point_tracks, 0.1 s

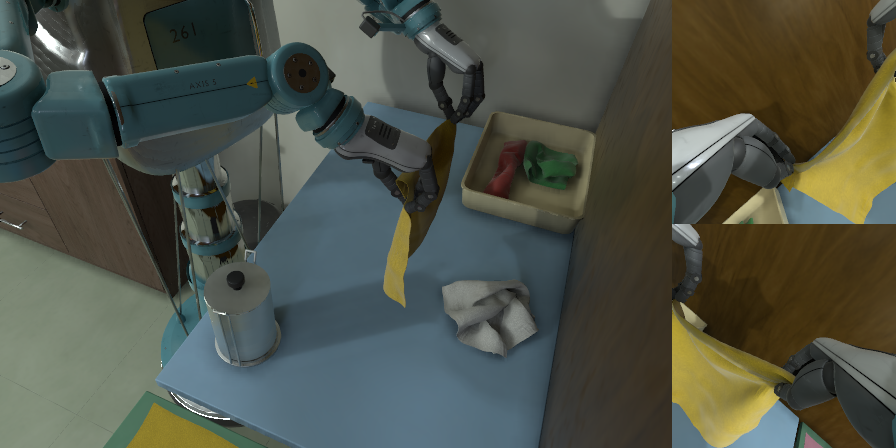R 93 -34 680, 21 64 74, 94 9 -34, 0, tips 15 48 121, 22 55 125, 4 53 124. L 185 -174 824, 8 85 53, -84 -22 49, 0, tips 12 -44 122, 20 -53 124, 4 -54 124. Base. Camera 1582, 0 -72 -70
0: (394.4, 126.0, 0.592)
1: (398.3, 196.9, 0.683)
2: (413.2, 198.0, 0.676)
3: (0.015, 0.048, 0.121)
4: (0.022, 0.055, 0.125)
5: (0.004, 0.053, 0.124)
10: (454.5, 35.4, 0.761)
11: (445.5, 112.8, 0.829)
12: (457.5, 114.3, 0.819)
13: (0.012, -0.044, 0.122)
14: (0.020, -0.053, 0.124)
15: (0.004, -0.054, 0.124)
base: (0.000, 0.000, 0.000)

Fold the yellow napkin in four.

0: (395.2, 126.2, 0.593)
1: (398.9, 197.0, 0.685)
2: (413.8, 198.0, 0.678)
3: (0.018, 0.064, 0.113)
4: (0.020, 0.040, 0.118)
5: (0.005, 0.048, 0.121)
10: (455.0, 35.4, 0.762)
11: (446.0, 112.7, 0.830)
12: (458.0, 114.2, 0.820)
13: (0.018, -0.065, 0.112)
14: (0.020, -0.039, 0.117)
15: (0.004, -0.046, 0.121)
